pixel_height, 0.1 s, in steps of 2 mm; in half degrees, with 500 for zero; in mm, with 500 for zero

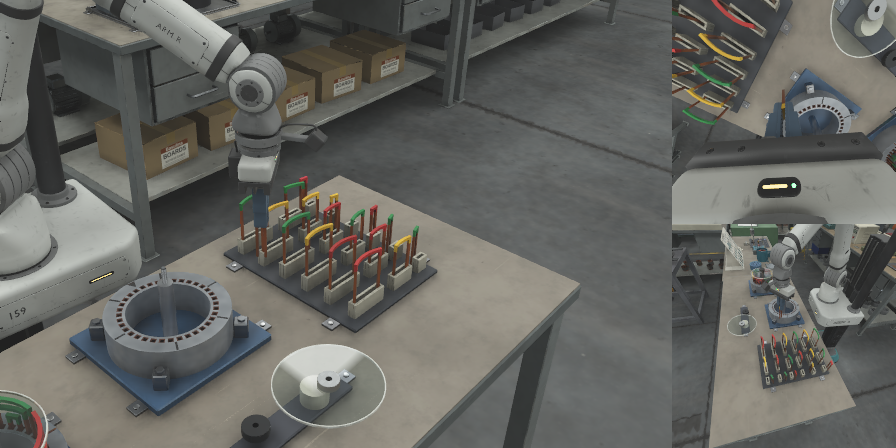R -98 627 1000, 0 100 0, -6 0 -100, 4. Camera 1675, 2 54 84, 100 -3 0

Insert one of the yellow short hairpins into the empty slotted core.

R249225522499480499496
